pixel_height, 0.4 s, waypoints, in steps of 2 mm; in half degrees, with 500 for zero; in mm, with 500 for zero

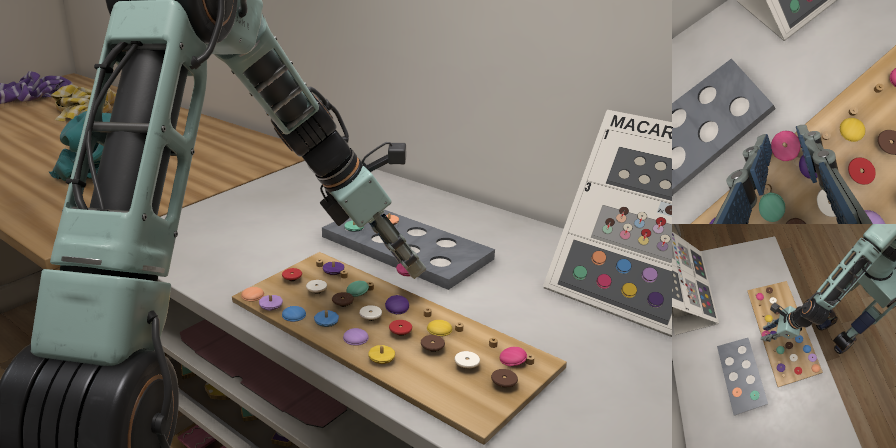R 92 538 970, 52 84 17, 32 0 -95, 35. Camera 1421, -1 44 90, 100 3 0

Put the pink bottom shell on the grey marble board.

R383216441502479500492
